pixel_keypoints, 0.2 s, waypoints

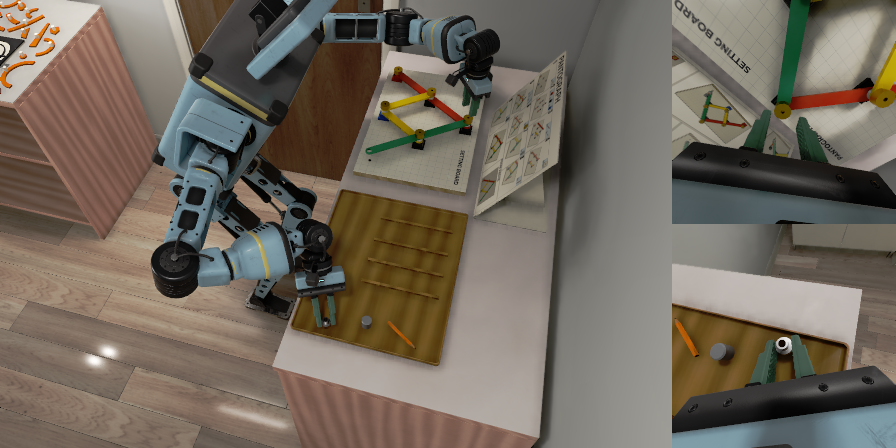R -24 226 1332, 13 96 23, -99 15 -7, 21. L 385 -338 1630, 4 60 80, -28 -76 58, 37. Base. Camera 1239, -4 -59 -80

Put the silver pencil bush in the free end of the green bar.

R481577459492633491478636492 L638274500 B500499500
